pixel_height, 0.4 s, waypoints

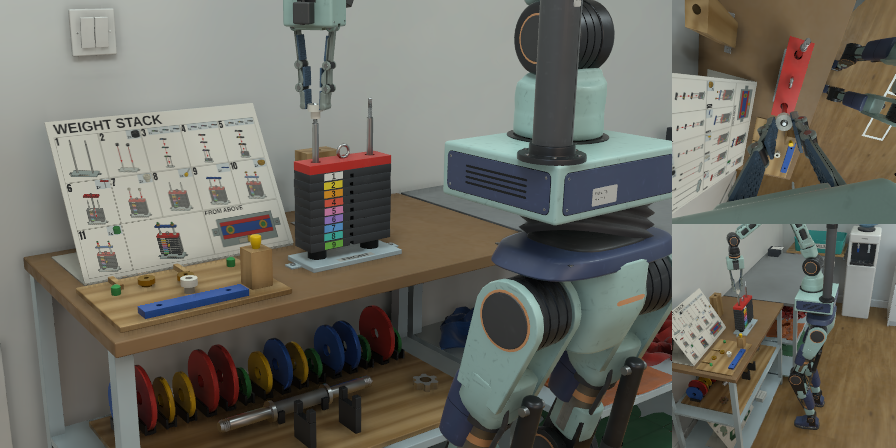R -37 205 1551, 0 100 0, 90 0 -44, 25. Base. Camera 502, 0 27 96, 100 0 0

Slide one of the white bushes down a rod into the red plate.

R315105281500500500475 B500500500
